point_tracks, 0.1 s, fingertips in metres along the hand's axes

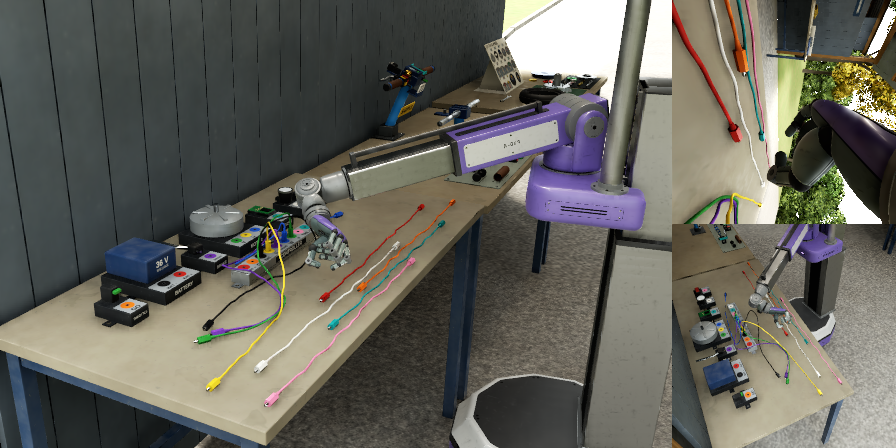R -30 107 1703, -33 81 -48, 90 10 -43, 11, tips 17 27 104, 18 69 105, 6 36 87, -9 32 79, -18 32 71. Base. Camera 805, 1 -93 -37
0: (338.9, 227.1, 1.762)
1: (316.6, 267.8, 1.710)
2: (328.2, 269.5, 1.697)
3 thumb: (0.017, 0.027, 0.104)
4 index: (0.018, 0.069, 0.105)
5 middle: (0.006, 0.036, 0.087)
6 ring: (-0.009, 0.032, 0.079)
7 little: (-0.018, 0.032, 0.071)
base: (0.000, 0.000, 0.000)

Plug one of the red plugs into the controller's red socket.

0: (339.1, 231.0, 1.765)
1: (316.9, 271.7, 1.714)
2: (328.5, 273.5, 1.701)
4 index: (0.017, 0.069, 0.105)
6 ring: (-0.009, 0.031, 0.079)
